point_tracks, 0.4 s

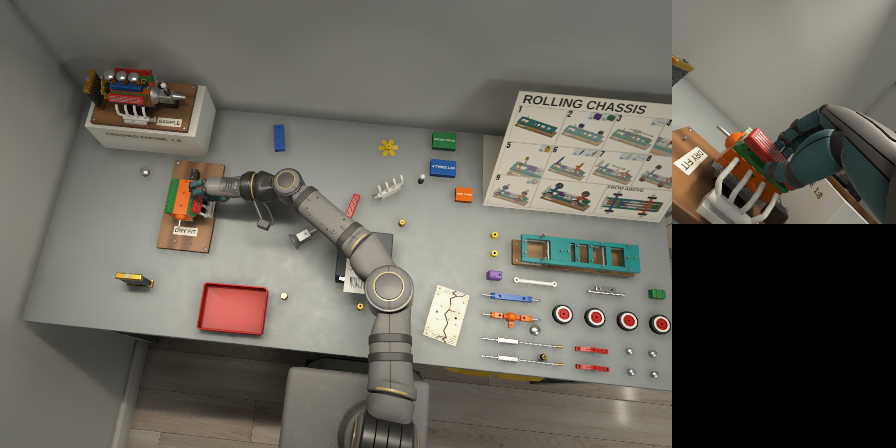R -303 -62 1134, -68 18 71, -73 -28 -63, 12, tips 13 27 104, 18 52 105, 4 51 105. Base. Camera 1153, 0 -31 -95
0: (227.9, 182.7, 1.049)
1: (205.8, 197.5, 1.144)
2: (193.0, 193.1, 1.124)
3: (0.013, 0.027, 0.104)
4: (0.018, 0.052, 0.105)
5: (0.004, 0.051, 0.105)
base: (0.000, 0.000, 0.000)

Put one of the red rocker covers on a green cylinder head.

0: (228.4, 182.4, 1.048)
1: (203.9, 196.4, 1.140)
2: (195.8, 193.6, 1.127)
3: (0.014, 0.041, 0.100)
4: (0.017, 0.044, 0.102)
5: (0.004, 0.044, 0.102)
